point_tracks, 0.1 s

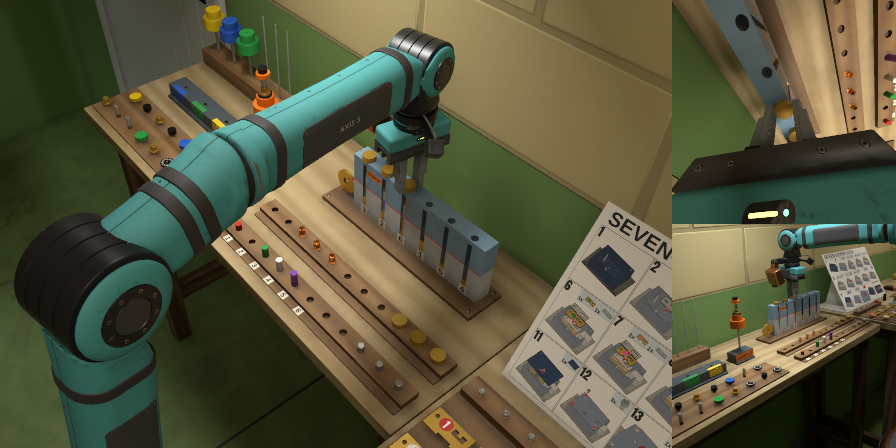R 121 -69 1142, 1 71 70, -88 34 -33, 24. Camera 885, -1 -72 -70
0: (412.7, 121.6, 1.058)
1: (419.2, 176.8, 1.149)
2: (396.7, 185.3, 1.135)

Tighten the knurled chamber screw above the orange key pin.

0: (412.9, 122.0, 1.058)
1: (418.8, 180.3, 1.143)
2: (397.6, 182.3, 1.140)
